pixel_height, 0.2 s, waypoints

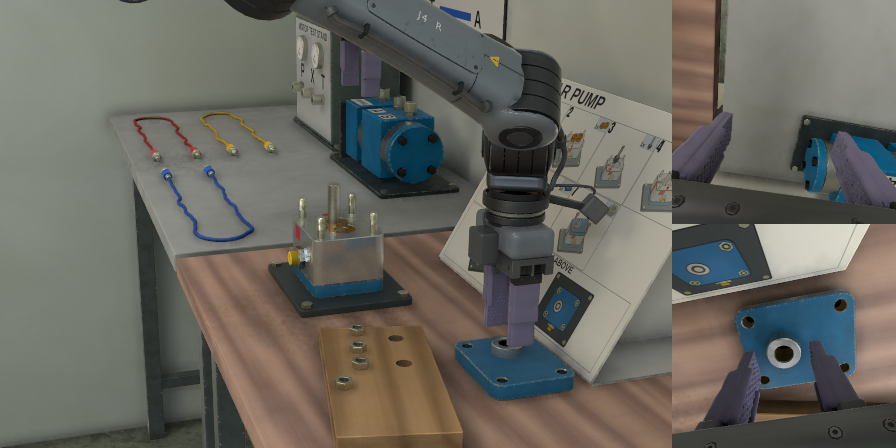R 190 449 1032, 0 100 0, 29 0 -96, 48. L 39 285 1625, 0 100 0, -29 0 96, 94. Base. Camera 500, 0 31 95, 100 0 0

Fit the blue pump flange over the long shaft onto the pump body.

R507334039500500500496 L359082215 B500500500
